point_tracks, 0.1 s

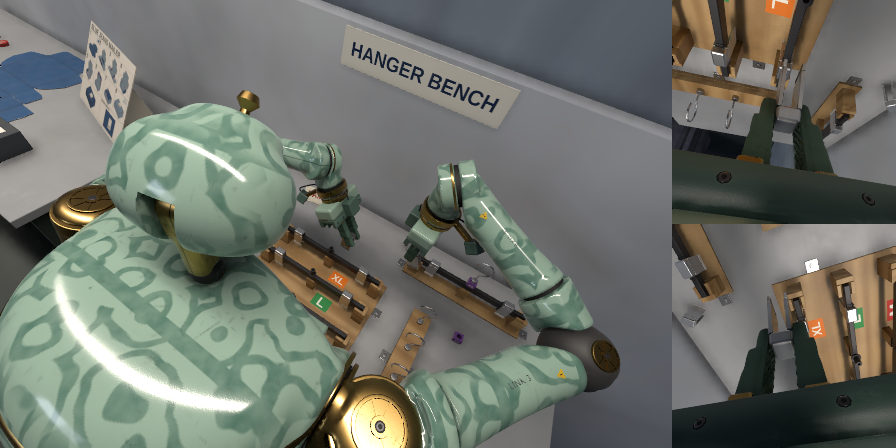R 167 60 662, -15 59 80, -60 58 -54, 17. L 40 35 744, 34 80 50, 54 -60 59, 17. Base. Camera 751, 14 -63 -76
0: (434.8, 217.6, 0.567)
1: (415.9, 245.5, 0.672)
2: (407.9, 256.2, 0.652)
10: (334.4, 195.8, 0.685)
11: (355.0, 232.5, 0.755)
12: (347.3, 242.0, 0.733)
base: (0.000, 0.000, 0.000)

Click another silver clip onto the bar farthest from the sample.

0: (439.9, 225.6, 0.544)
1: (418.8, 258.3, 0.641)
2: (415.0, 264.6, 0.629)
10: (335.2, 197.8, 0.684)
11: (354.4, 236.4, 0.749)
12: (350.2, 241.7, 0.737)
